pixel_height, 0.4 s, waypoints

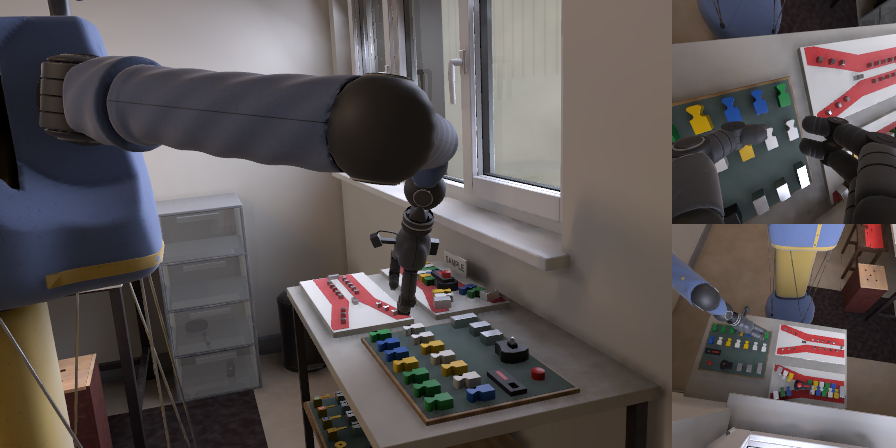R 105 421 1170, -18 92 36, 7 -35 93, 39, tips 0 -32 159, 15 30 160, -15 30 160. Camera 537, -2 21 98, 100 7 0

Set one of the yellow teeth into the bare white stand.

R402297113493491494501t500500500i500500500m500500500
